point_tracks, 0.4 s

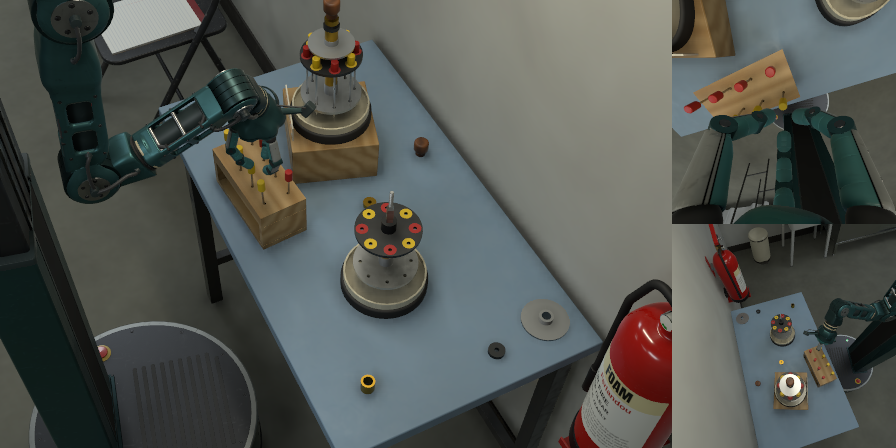R -138 -116 1715, 0 62 78, -38 73 -57, 24, tips 0 -20 152, 17 10 153, -18 10 152. Base. Camera 1503, 1 -62 -79
0: (255.4, 113.0, 1.620)
1: (264.8, 151.4, 1.727)
2: (254.6, 168.0, 1.702)
3: (0.000, -0.020, 0.152)
4: (0.017, 0.010, 0.153)
5: (-0.018, 0.010, 0.152)
base: (0.000, 0.000, 0.000)

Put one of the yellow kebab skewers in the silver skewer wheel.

0: (253.9, 115.9, 1.629)
1: (262.8, 153.8, 1.736)
2: (252.8, 170.6, 1.710)
3: (0.000, -0.021, 0.153)
4: (0.018, 0.010, 0.153)
5: (-0.018, 0.011, 0.153)
